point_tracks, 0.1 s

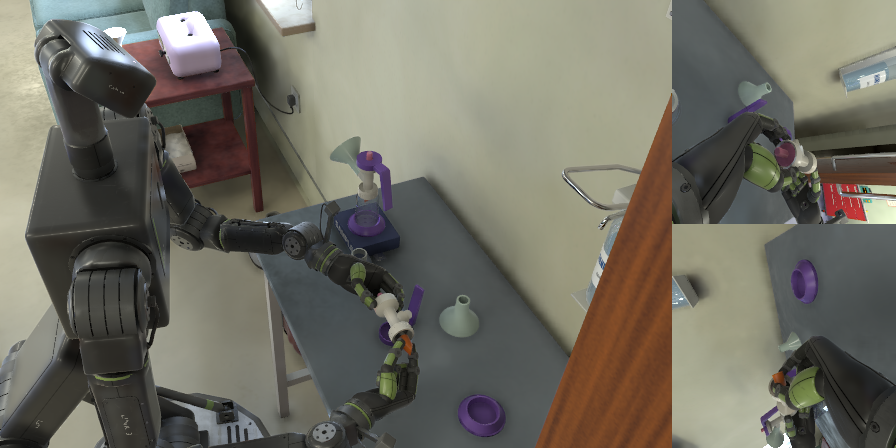R 122 219 1200, 26 -92 30, 70 39 59, 4, tips 15 33 124, 16 60 125, 7 45 63, -10 43 56, -22 42 51. L 90 149 1276, 31 59 -75, -88 -12 -46, 37, tips 17 -21 124, 25 -74 125, 5 -73 125, -10 -42 56, -22 -42 51. Base. Camera 1095, 0 -74 -68
0: (388.5, 415.8, 1.163)
1: (400.0, 345.4, 1.192)
2: (408.9, 349.3, 1.207)
3: (0.015, 0.033, 0.124)
4: (0.016, 0.060, 0.125)
5: (0.007, 0.045, 0.063)
6: (-0.010, 0.043, 0.056)
7: (-0.022, 0.042, 0.051)
10: (361.2, 262.2, 1.366)
11: (370.1, 301.6, 1.263)
12: (396.0, 303.6, 1.289)
13: (0.017, -0.021, 0.124)
14: (0.025, -0.074, 0.125)
15: (0.005, -0.073, 0.125)
16: (-0.010, -0.042, 0.056)
17: (-0.022, -0.042, 0.051)
base: (0.000, 0.000, 0.000)

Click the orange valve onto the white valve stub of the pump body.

0: (387.1, 413.0, 1.167)
1: (399.4, 343.3, 1.198)
2: (406.7, 346.5, 1.210)
3: (0.017, 0.049, 0.118)
4: (0.018, 0.044, 0.119)
7: (-0.021, 0.042, 0.051)
10: (361.3, 262.2, 1.365)
11: (373.6, 301.9, 1.266)
12: (392.7, 303.3, 1.286)
13: (0.019, -0.051, 0.115)
14: (0.022, -0.058, 0.121)
15: (0.006, -0.059, 0.120)
16: (-0.011, -0.043, 0.056)
17: (-0.021, -0.042, 0.051)
